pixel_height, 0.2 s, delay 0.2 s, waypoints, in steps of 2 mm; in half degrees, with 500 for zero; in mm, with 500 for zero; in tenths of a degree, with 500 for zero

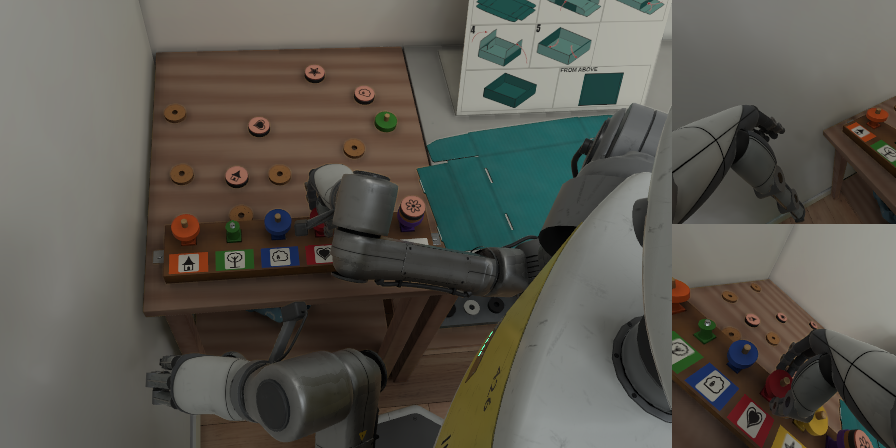R 43 867 532, -1 100 0, -27 -1 96, 39, tips 14 22 134, 26 77 135, 7 77 135, -11 46 61. L -105 791 242, -3 94 35, 100 2 4, 104, tips 9 10 133, 25 -112 135, 6 -113 135, -11 -113 131. Base. Camera 1718, 6 86 51, 100 -7 0

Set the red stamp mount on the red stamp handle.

R322216425500419500504t500497500i500503500m500503500r500499501 L211367463499501500500 B500500500
